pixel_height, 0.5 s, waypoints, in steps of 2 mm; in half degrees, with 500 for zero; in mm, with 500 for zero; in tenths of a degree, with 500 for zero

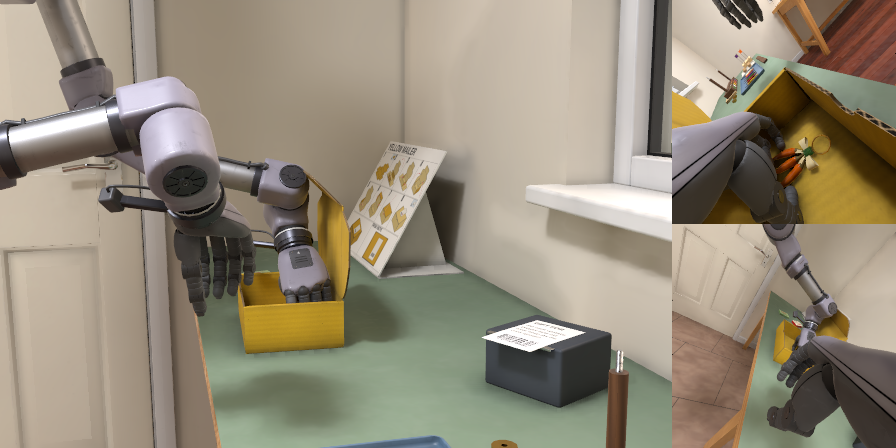R -162 234 922, 1 99 15, 9 -15 99, 35, tips 15 22 124, 23 72 125, 5 72 125, -13 72 122, -34 73 109. L -60 377 1227, 14 99 2, -16 0 99, 31, tips 15 -14 110, 24 -78 110, 5 -43 74, -11 -40 66, -27 -38 59. Base. Camera 1180, 0 16 99, 100 1 0

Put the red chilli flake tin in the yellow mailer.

R204295473500500500499t500500500i500500500m500500500r500500500l500500500 L290271453504500480501t500499500i500499501m500500500r500500500l500500500 B500500500
